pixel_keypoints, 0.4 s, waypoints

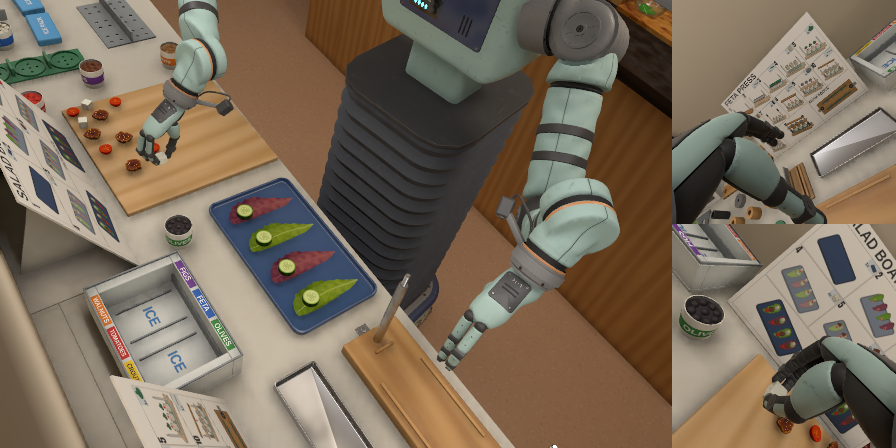R -332 -129 1100, -18 63 76, -73 43 -53, 13, tips 13 27 104, 17 52 105, 3 52 105. L 170 142 741, -17 62 76, 68 -49 55, 81, tips 13 10 103, 18 -89 104, 3 -90 105. Base. Camera 908, 17 -63 -76

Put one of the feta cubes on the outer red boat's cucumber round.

R407370497408438494399443501t500506499i500496499m500498499 L667588500 B500500500
